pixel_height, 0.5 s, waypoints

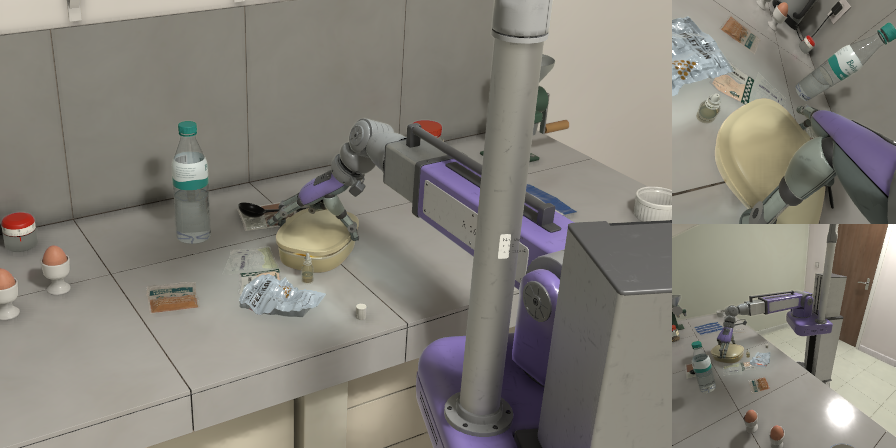R -15 861 1631, 9 99 12, -98 7 20, 93, tips 26 -23 117, 27 140 92, 3 126 109, -8 26 68, -18 29 64. Camera 906, 1 46 89, 100 -2 0

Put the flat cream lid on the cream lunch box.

R319232043500500500500t499501500i500500500m501495502r500500500l501500500
